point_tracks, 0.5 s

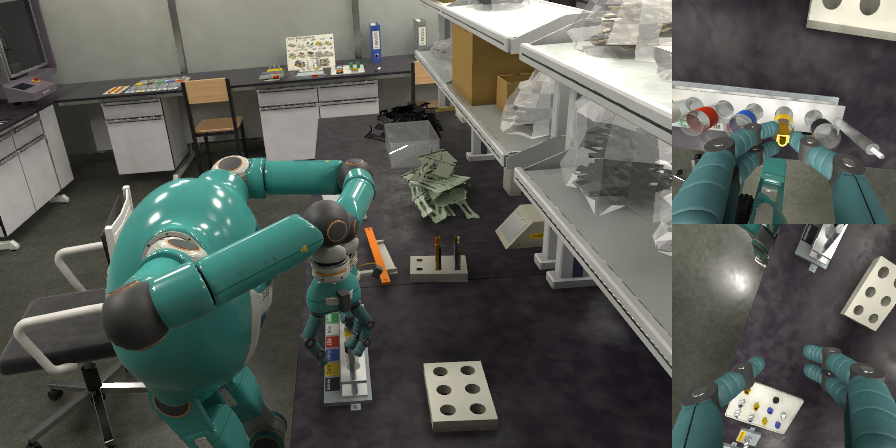R 5 212 984, 9 91 41, 88 -26 39, 42, tips 0 -30 146, 12 29 146, -12 29 147. L 30 217 1333, 9 89 44, 5 43 -90, 9, tips 0 13 146, 12 -14 147, -12 -11 147. Base. Camera 1702, -8 -91 -42
0: (331.9, 287.8, 0.934)
1: (321.6, 356.0, 0.972)
2: (354.4, 343.2, 0.996)
3: (0.000, -0.030, 0.146)
4: (0.012, 0.029, 0.146)
5: (-0.012, 0.029, 0.147)
10: (343.8, 273.1, 1.281)
11: (348.6, 322.2, 1.321)
12: (347.7, 314.9, 1.346)
13: (0.000, 0.013, 0.146)
14: (0.012, -0.014, 0.147)
15: (-0.012, -0.011, 0.147)
base: (0.000, 0.000, 0.000)

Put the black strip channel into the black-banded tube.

0: (331.9, 287.8, 0.934)
1: (321.7, 355.9, 0.972)
2: (354.3, 343.2, 0.996)
3: (0.000, -0.029, 0.145)
10: (343.9, 273.2, 1.281)
11: (349.0, 324.2, 1.314)
12: (347.5, 313.1, 1.353)
13: (0.000, 0.020, 0.146)
14: (0.012, -0.020, 0.147)
15: (-0.012, -0.020, 0.147)
